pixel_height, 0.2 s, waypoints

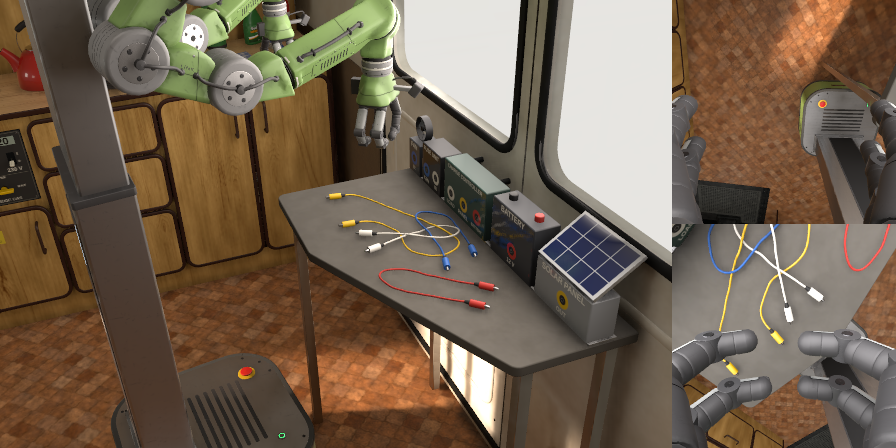R 52 584 1286, 0 100 0, -39 -1 -92, 27, tips 18 -25 132, 18 17 127, -18 17 127, -18 -17 127. L -176 575 1745, 0 100 0, 44 0 -90, 126, tips 18 74 147, 18 -74 147, -18 -74 147, -18 74 147. Base. Camera 802, -3 51 86, 100 6 0

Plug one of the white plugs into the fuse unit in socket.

R385146212500472500507t500500499i500507504m500507504r500493504 L280071227500500500500 B500500500
